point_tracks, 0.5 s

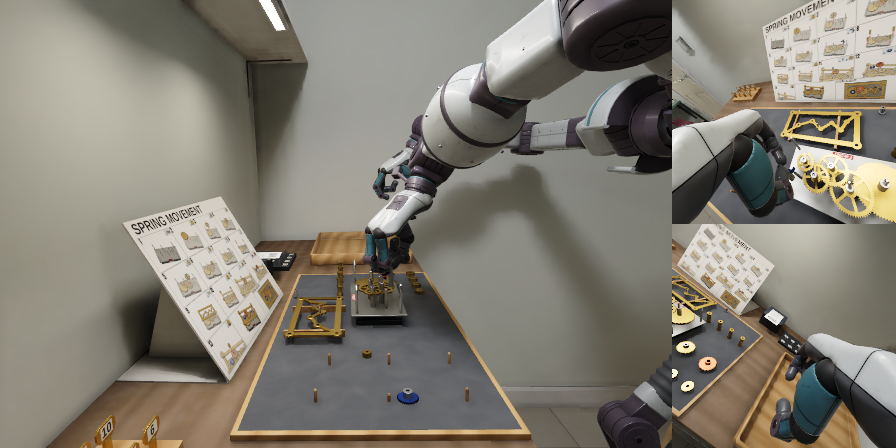R 190 -78 1323, 3 99 17, -100 4 -6, 19, tips 24 31 133, 25 86 135, 9 54 93. L 109 98 843, 4 96 27, 76 -21 62, 0, tips 24 -43 133, 27 -68 136, 9 -55 81. Base. Camera 357, -3 -99 -16
0: (393.5, 161.3, 1.302)
1: (399.6, 198.6, 1.324)
2: (387.8, 199.0, 1.321)
3: (0.024, 0.031, 0.133)
4: (0.025, 0.086, 0.135)
5: (0.009, 0.054, 0.093)
10: (387.5, 214.2, 0.811)
11: (391.3, 269.2, 0.849)
12: (384.7, 271.9, 0.837)
13: (0.024, -0.043, 0.133)
14: (0.027, -0.068, 0.136)
15: (0.009, -0.055, 0.081)
base: (0.000, 0.000, 0.000)

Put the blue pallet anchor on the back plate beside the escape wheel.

0: (393.4, 161.3, 1.303)
1: (399.6, 198.6, 1.324)
2: (387.7, 199.0, 1.322)
3: (0.024, 0.030, 0.133)
10: (387.6, 212.1, 0.822)
11: (389.3, 268.3, 0.852)
12: (382.7, 270.3, 0.839)
13: (0.024, -0.047, 0.132)
14: (0.028, -0.064, 0.133)
